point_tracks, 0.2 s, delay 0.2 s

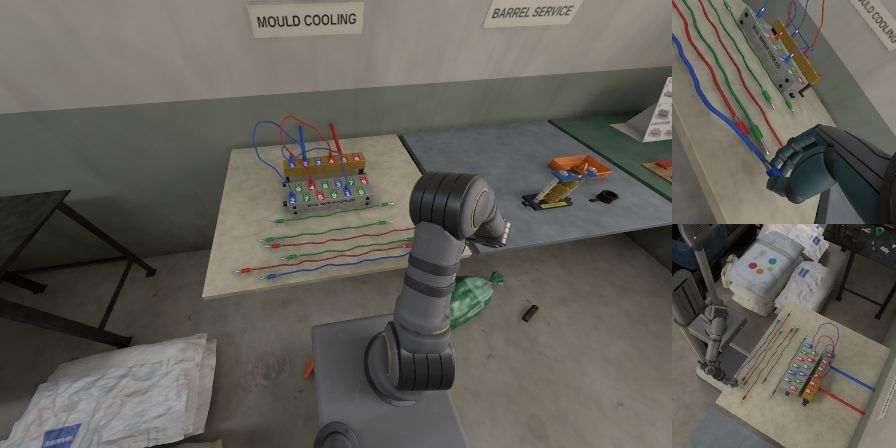R 335 52 753, 6 56 83, -42 -73 53, 8, tips 12 26 104, 21 47 105, 5 46 105. Base. Head -9 52. Camera 675, 0 -62 -78
0: (447.4, 217.8, 0.653)
1: (437.5, 241.7, 0.745)
2: (432.0, 235.3, 0.760)
3: (0.012, 0.026, 0.104)
4: (0.021, 0.047, 0.105)
5: (0.005, 0.046, 0.105)
base: (0.000, 0.000, 0.000)
head: (-0.149, 0.899)

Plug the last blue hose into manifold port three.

0: (447.4, 216.4, 0.648)
1: (434.7, 239.0, 0.744)
2: (430.9, 234.3, 0.754)
3: (0.016, 0.051, 0.094)
4: (0.018, 0.037, 0.101)
5: (0.005, 0.037, 0.099)
